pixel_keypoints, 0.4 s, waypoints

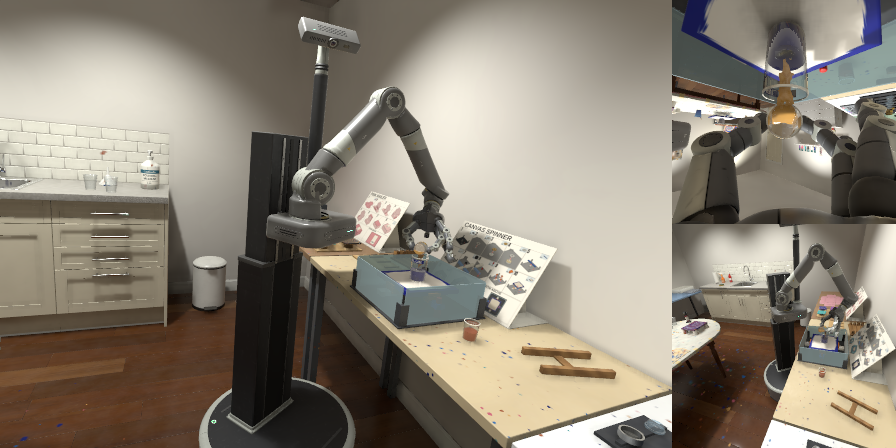R 292 78 1290, -34 71 -62, 93 15 -34, 35, tips 0 -31 175, 30 100 174, 0 28 178, -30 94 176. Base. Camera 516, 10 -97 -20

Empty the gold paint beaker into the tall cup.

R590505522579530505590533509t500514496i500500500m500479492r500500500 B500500500
